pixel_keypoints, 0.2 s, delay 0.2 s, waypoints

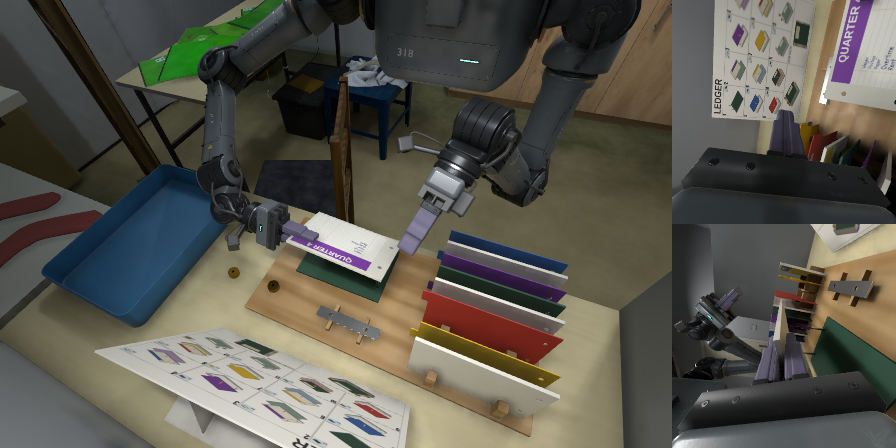R -53 35 713, 89 34 -29, -15 84 52, 10. L 116 33 540, -49 85 19, 35 -1 94, 0. Base. Camera 704, -7 -63 -77

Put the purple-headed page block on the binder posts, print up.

R430498539476521544475530542 L613431500572529505570530496 B500500500
